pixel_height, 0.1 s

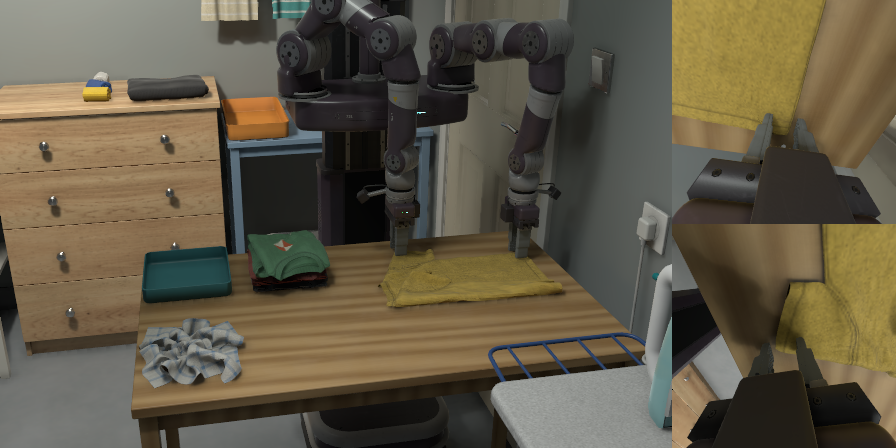R 145 773 1721, -1 100 0, 18 1 -98, 34. L 429 773 1703, 0 100 0, -19 0 98, 32. Base. Camera 792, 0 38 92, 100 1 0

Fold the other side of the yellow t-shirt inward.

R398247017 L517249018 B500500500
